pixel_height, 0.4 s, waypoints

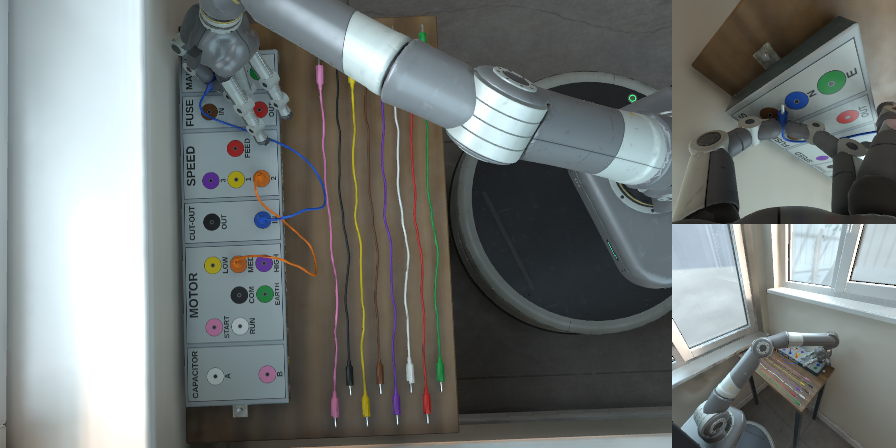R -212 1324 379, -20 94 -28, 80 0 -60, 4, tips 0 -16 158, 30 120 161, 0 12 160, -30 119 162. Base. Camera 1373, -1 99 12, 100 1 0

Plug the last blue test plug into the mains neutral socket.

R209077080500500500496t500512493i500488508m500482489r500487508 B500500500
